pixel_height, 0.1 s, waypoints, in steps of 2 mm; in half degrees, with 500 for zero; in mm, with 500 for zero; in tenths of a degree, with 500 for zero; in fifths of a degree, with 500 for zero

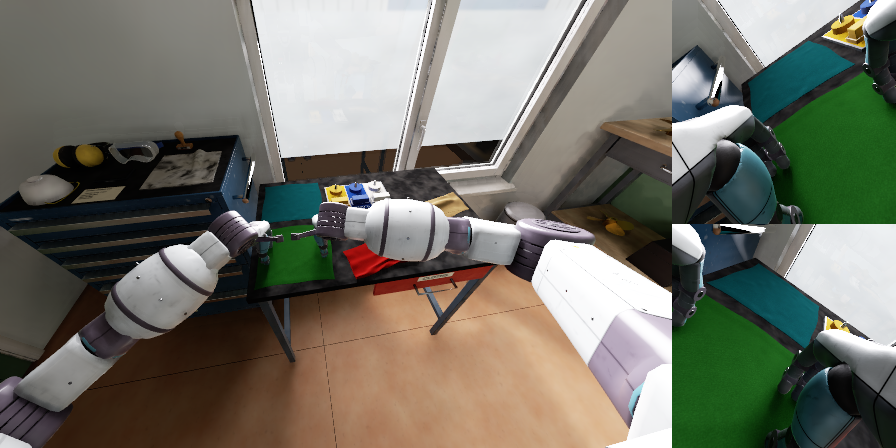R -47 606 502, 0 100 0, -17 0 99, 49, tips 21 23 153, 30 92 155, 6 93 155. L -236 606 471, 0 100 0, 16 0 -99, 49, tips 21 -23 153, 30 -93 154, 6 -93 154. Base. Head -10 45. Camera 1427, 0 71 71, 100 0 0

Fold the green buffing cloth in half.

R322245408500500500481t500505500i500495500m500498500 L266252408499500500482t500496500i500503500m500505500 B500500500 E501500
